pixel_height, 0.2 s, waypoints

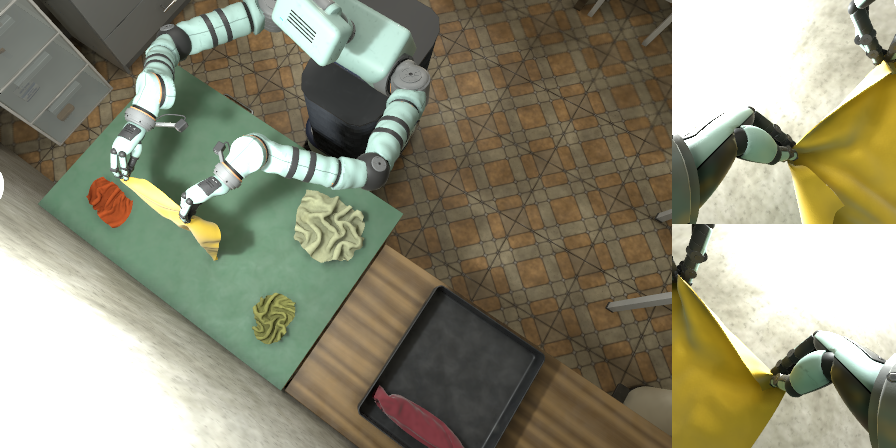R -484 928 349, -31 68 -67, -28 -74 -61, 0, tips 12 30 104, 18 40 105, 6 41 104. L -336 929 253, -52 68 -52, 48 74 48, 0, tips 12 -34 106, 19 -43 106, 4 -40 104. Base. Camera 1245, -1 97 25, 100 1 0

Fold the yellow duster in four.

R131175296504500498500t506533482i497478487m498490494 L191214295504500496500t505463478i496525486m500510494 B500500500
